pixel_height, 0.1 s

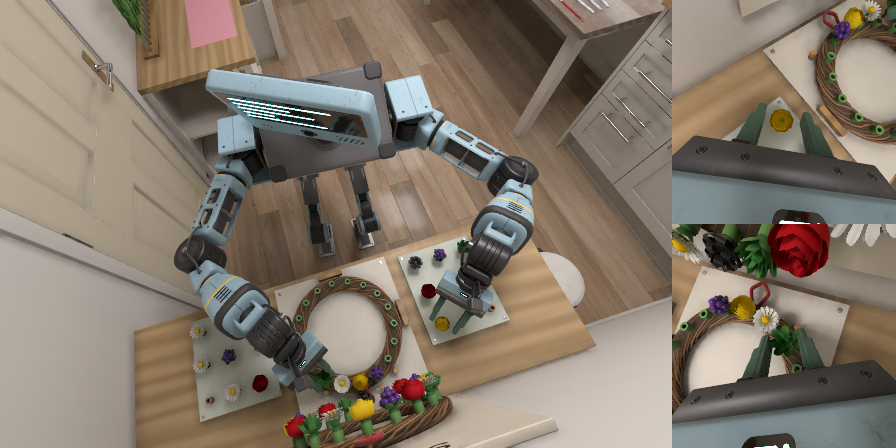R -110 830 -8, 42 82 -40, -69 -1 -73, 35. L 184 831 116, -35 76 -54, -84 0 55, 48. Base. Camera 910, -9 90 42, 100 10 0

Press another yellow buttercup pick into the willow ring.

R322378070500500500490 L443321062501501499500 B500500500
